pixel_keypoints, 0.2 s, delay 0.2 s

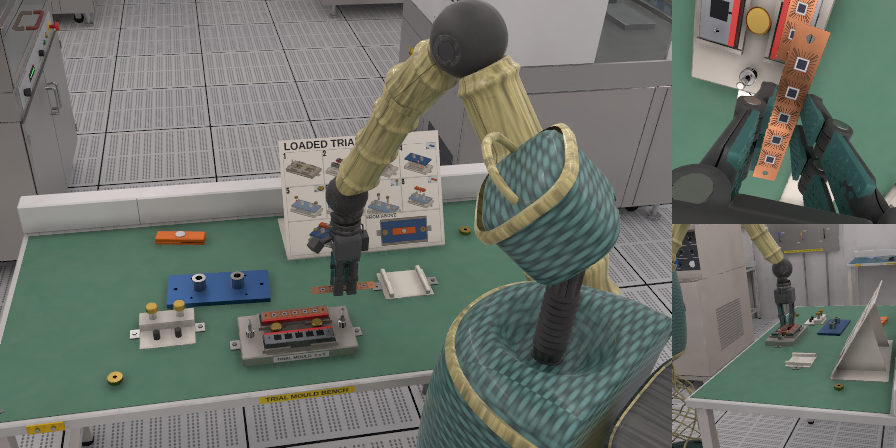R 16 130 1618, -3 83 56, -18 -56 81, 24. Base. Camera 1122, 3 -83 -56

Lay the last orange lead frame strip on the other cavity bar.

R477551462478626465475610462 B500500500
